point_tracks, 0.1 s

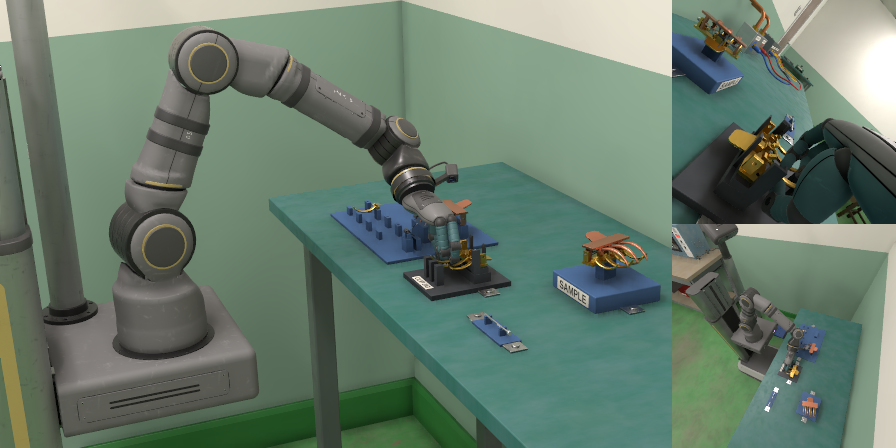R 161 59 1584, 22 97 5, 20 1 -98, 4, tips 15 27 91, 15 51 91, 5 37 58. Base. Camera 1399, -5 -95 -32
0: (430.7, 182.0, 1.577)
1: (446.6, 264.4, 1.596)
2: (451.8, 265.1, 1.572)
3: (0.015, 0.027, 0.091)
4: (0.015, 0.051, 0.091)
5: (0.005, 0.037, 0.058)
base: (0.000, 0.000, 0.000)

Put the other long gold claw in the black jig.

0: (430.2, 174.6, 1.574)
1: (446.1, 257.2, 1.593)
2: (451.4, 257.9, 1.569)
4: (0.015, 0.052, 0.092)
